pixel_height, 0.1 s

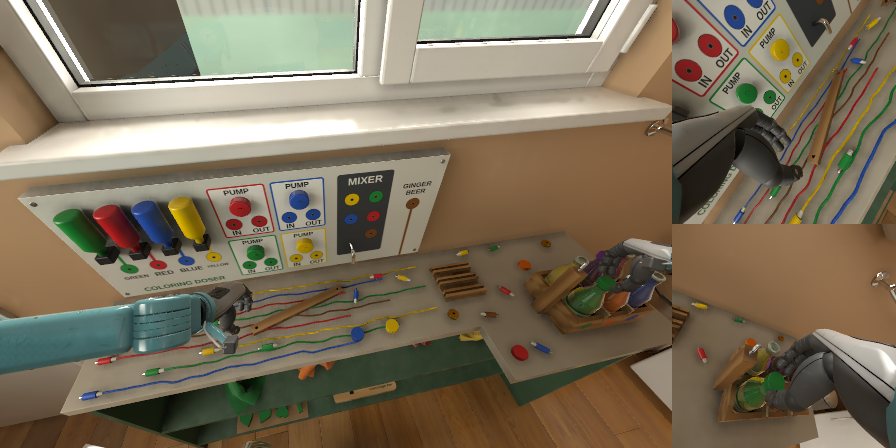R 595 463 318, -1 100 0, 36 0 93, 37, tips 15 21 124, 22 72 126, 4 73 126. L -211 538 266, 0 100 0, -14 0 -99, 35, tips 15 -22 124, 21 -72 126, 4 -72 126. Base. Camera 640, 0 69 72, 100 0 0

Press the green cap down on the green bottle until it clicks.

R614276184500500499501t500500500i499500500m500500500 L240317102500500500499t500500500i500500500m500499500 B500500500
